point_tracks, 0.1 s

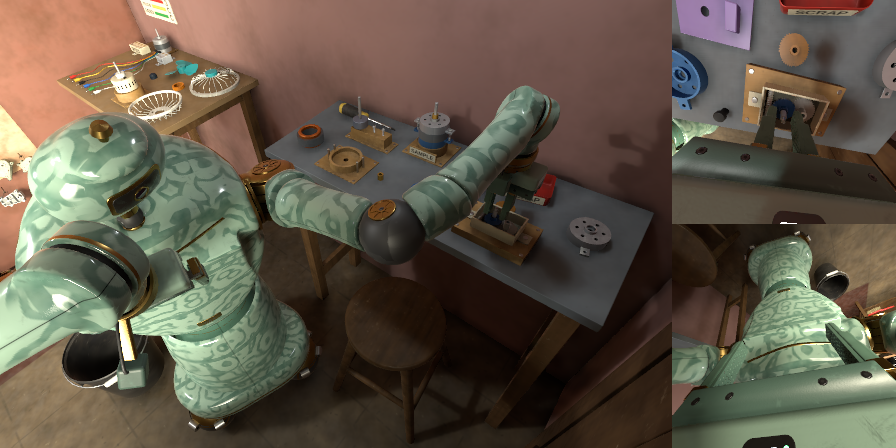R -240 99 498, -17 27 95, -87 42 -28, 110. L 318 -28 731, 10 67 73, 75 44 -50, 22. Base. Camera 610, -10 -68 -73
0: (125.2, 287.1, 0.385)
1: (204.1, 274.4, 0.516)
2: (107.9, 319.9, 0.480)
10: (510.3, 160.4, 0.643)
11: (505.6, 213.2, 0.720)
12: (485.3, 204.5, 0.741)
base: (0.000, 0.000, 0.000)

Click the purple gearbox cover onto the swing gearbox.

10: (510.9, 157.4, 0.639)
11: (506.1, 210.8, 0.716)
12: (485.7, 202.0, 0.737)
